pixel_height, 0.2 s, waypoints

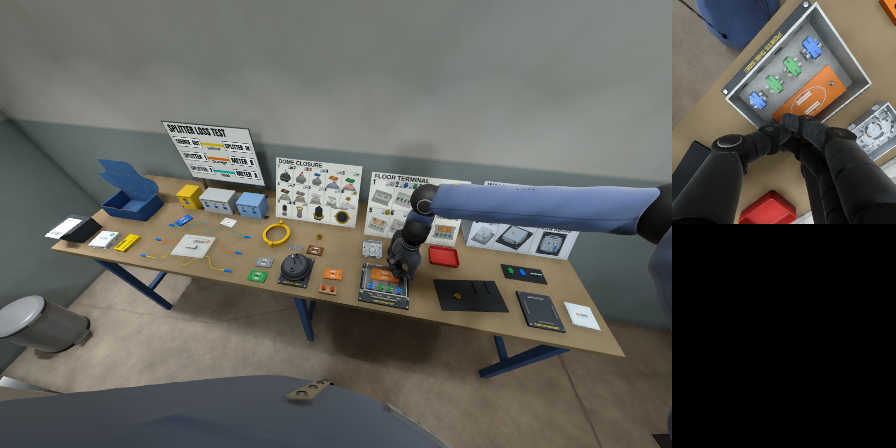R 243 769 447, 0 100 0, -54 0 84, 0, tips 0 -2 174, 15 4 176, -15 5 176. Base. Camera 849, 0 74 67, 100 0 0

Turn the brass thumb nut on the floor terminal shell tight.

R399271080500452500501t500519489i500485492m500484492 B500500500
